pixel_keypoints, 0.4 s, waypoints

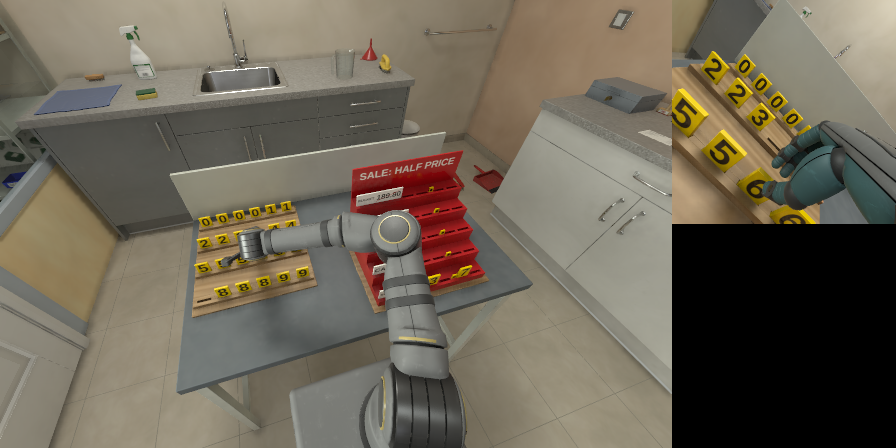R -234 73 808, -5 58 81, -28 -79 55, 15, tips 13 25 105, 18 54 106, 4 53 106. Base. Head -17 46. Camera 703, 0 -70 -72

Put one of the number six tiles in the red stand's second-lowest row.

R415509520424546523423537512t500508500i500488500m500490500 B500499501 E495501
